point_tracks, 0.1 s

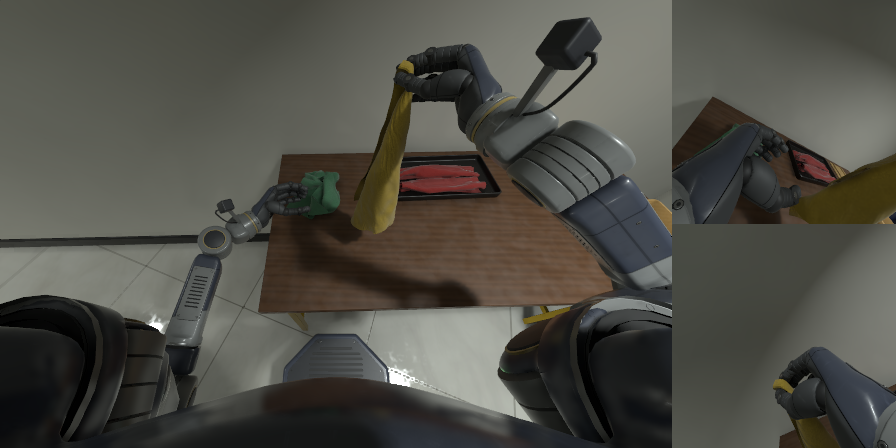R 101 -221 337, -82 -30 50, 45 -87 21, 0, tips 16 44 122, 21 56 125, 4 55 124, -13 52 122, -27 54 109. L -86 -66 603, 97 -4 23, 16 83 -53, 51, tips 15 -15 124, 21 -80 125, 4 -81 125, -13 -81 121, -28 -83 109. Base. Head 0 57. Camera 674, 0 -54 -84
0: (495.5, 73.3, 0.277)
1: (399.4, 80.8, 0.334)
2: (404.5, 71.1, 0.339)
3: (0.016, 0.044, 0.122)
4: (0.021, 0.056, 0.125)
5: (0.004, 0.055, 0.124)
6: (-0.013, 0.052, 0.122)
7: (-0.027, 0.054, 0.109)
10: (256.2, 199.1, 0.576)
11: (304.2, 208.8, 0.584)
12: (302.0, 188.6, 0.622)
13: (0.015, -0.015, 0.124)
14: (0.021, -0.080, 0.125)
15: (0.004, -0.081, 0.125)
16: (-0.013, -0.081, 0.121)
17: (-0.028, -0.083, 0.109)
base: (0.000, 0.000, 0.000)
head: (0.002, 0.999)

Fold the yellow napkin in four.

0: (493.9, 75.7, 0.274)
1: (399.8, 80.0, 0.336)
2: (406.0, 70.6, 0.340)
3: (0.017, 0.050, 0.120)
4: (0.021, 0.051, 0.123)
5: (0.004, 0.054, 0.123)
10: (261.2, 197.7, 0.573)
11: (309.7, 206.0, 0.584)
12: (306.3, 186.4, 0.621)
15: (0.004, -0.079, 0.125)
17: (-0.027, -0.082, 0.109)
